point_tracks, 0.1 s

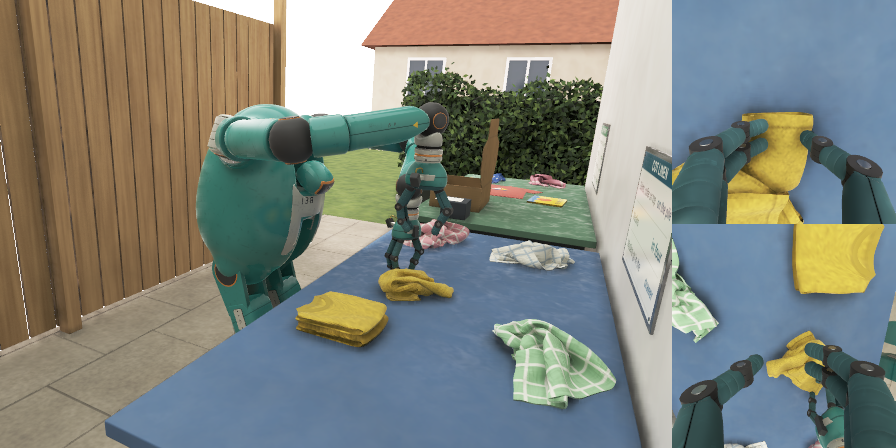R 193 6 1024, -4 96 26, -89 -15 42, 45, tips 0 -31 145, 12 30 147, -12 30 147. L 194 124 1293, -2 96 26, 85 -12 51, 34, tips 0 26 145, 12 -25 147, -12 -25 147. Base. Camera 1290, 4 -97 -26
0: (425.6, 172.6, 0.993)
1: (435.1, 227.8, 1.011)
2: (407.0, 223.5, 1.038)
3: (0.000, -0.031, 0.145)
4: (0.012, 0.030, 0.147)
5: (-0.012, 0.030, 0.147)
10: (406.0, 226.0, 1.261)
11: (410.9, 265.2, 1.307)
12: (396.0, 268.4, 1.279)
13: (0.000, 0.026, 0.145)
14: (0.012, -0.025, 0.147)
15: (-0.012, -0.025, 0.147)
base: (0.000, 0.000, 0.000)

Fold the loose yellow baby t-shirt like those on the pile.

0: (425.6, 172.6, 0.992)
1: (435.2, 227.9, 1.011)
2: (407.0, 223.5, 1.038)
3: (0.000, -0.031, 0.146)
10: (405.8, 227.9, 1.262)
11: (410.6, 266.9, 1.307)
12: (395.7, 270.2, 1.280)
13: (0.000, 0.027, 0.145)
